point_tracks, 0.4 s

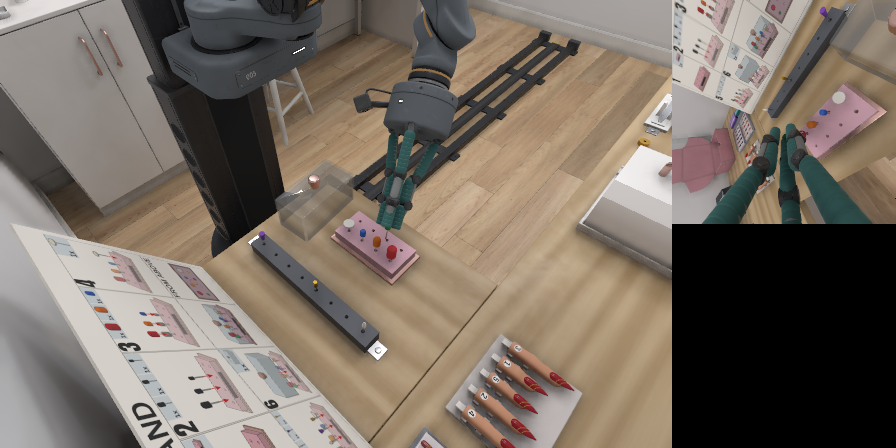R 83 -7 600, -27 96 9, -66 -25 71, 12. Base. Camera 577, -4 -63 -78
0: (410.1, 142.9, 0.589)
1: (396.1, 220.9, 0.588)
2: (380.6, 216.0, 0.611)
base: (0.000, 0.000, 0.000)

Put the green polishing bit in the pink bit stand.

0: (422.4, 154.4, 0.614)
1: (410.4, 229.3, 0.615)
2: (397.3, 225.6, 0.633)
